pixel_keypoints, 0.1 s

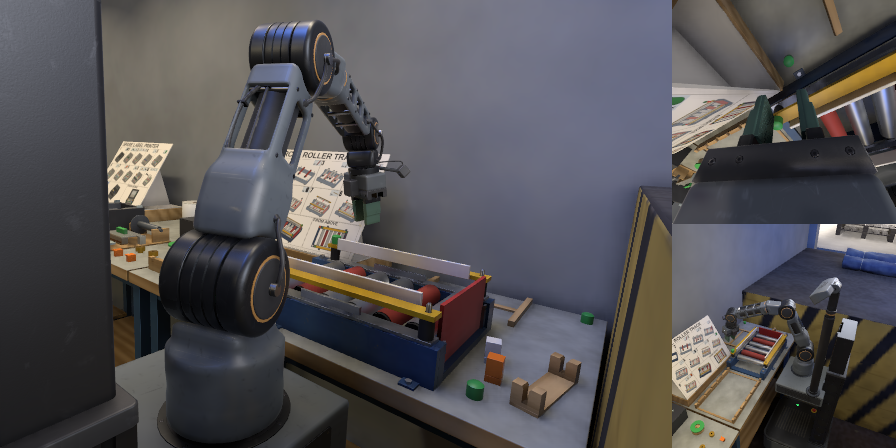R 72 -17 914, 9 96 27, 50 19 -84, 31. Base. Camera 299, 6 -98 -17

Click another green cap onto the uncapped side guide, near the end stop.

R537412492530486493548491508 B500500500
